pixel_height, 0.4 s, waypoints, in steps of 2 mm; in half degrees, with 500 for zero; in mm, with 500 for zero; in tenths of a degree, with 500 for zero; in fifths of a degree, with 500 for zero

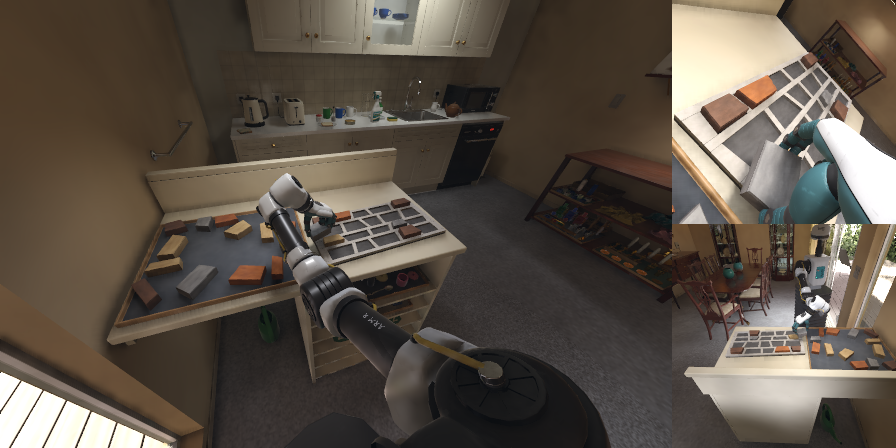R -49 498 616, 1 100 0, 80 0 59, 67, tips 15 6 124, 24 86 126, 6 89 125, -10 43 56, -22 42 51. Base. Head -38 36. Camera 1463, 1 61 79, 100 -2 0

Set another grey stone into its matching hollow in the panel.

R318228483499500501484t503542491i498481498m500477495r500499500l500500500 B529444457 E501500
